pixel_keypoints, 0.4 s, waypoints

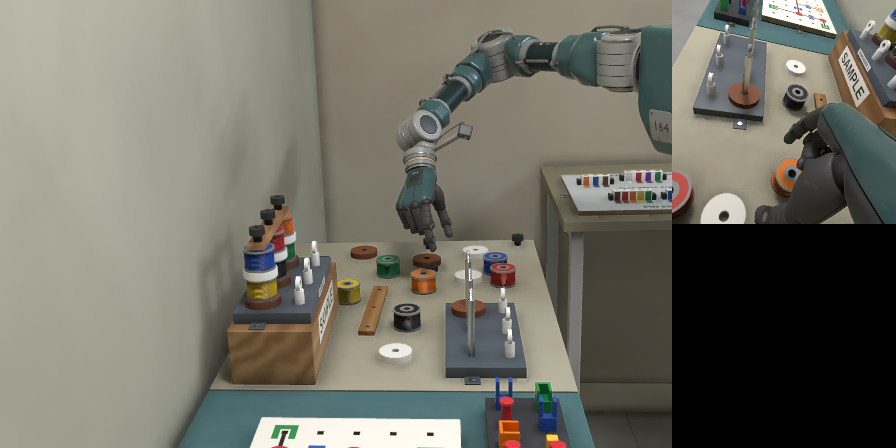R 197 26 1636, 36 93 12, -45 28 -85, 48, tips 15 3 124, 15 90 125, 6 43 74, -10 40 66, -22 39 59. Base. Camera 620, -6 -95 -30

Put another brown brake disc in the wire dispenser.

R567448582593521582580537582t500500500i500501500m500500500r500500500l500500500 B500500500
